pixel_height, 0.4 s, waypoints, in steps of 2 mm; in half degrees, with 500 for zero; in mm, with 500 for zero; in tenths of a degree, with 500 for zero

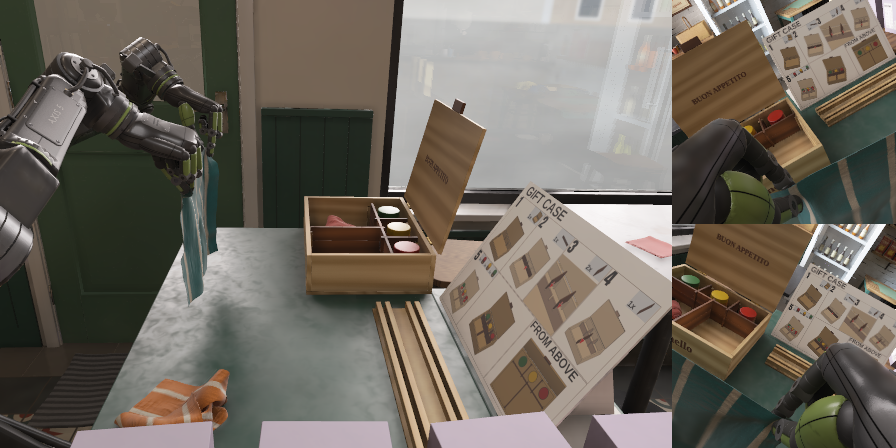R -234 266 784, 12 96 27, 97 -17 15, 0, tips 11 42 123, 17 50 125, 6 45 63, -10 43 56, -22 42 51. L -249 260 989, 17 95 -25, -99 17 0, 0, tips 16 -39 125, 18 -52 126, 6 -45 63, -10 -43 56, -22 -41 51. Base. Camera 1347, 1 38 92, 100 -4 0

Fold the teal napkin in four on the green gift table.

R184184541500500500501t506516494i504480491m500500500r500500500l500500500 L204150543t501480492i502518492m500500500r500500500l500500500 B500500500
